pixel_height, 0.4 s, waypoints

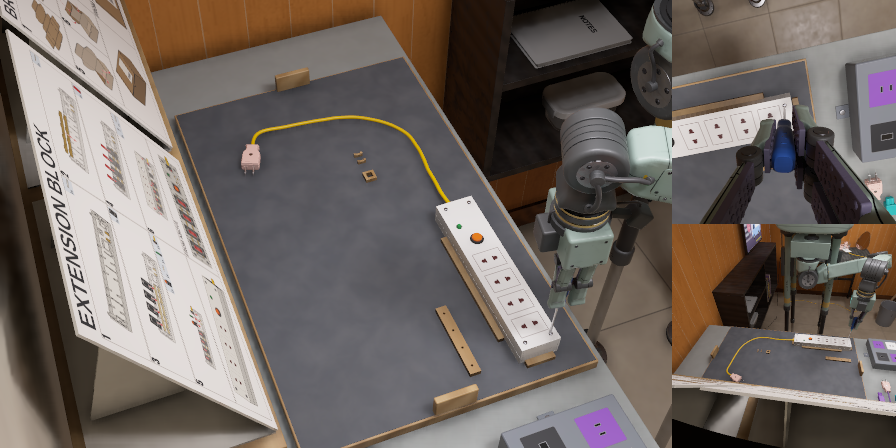R 264 971 716, 3 100 1, 14 1 -99, 14. Base. Camera 1124, -2 76 65, 100 2 0

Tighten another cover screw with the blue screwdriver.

R563283158500449500492 B500500500
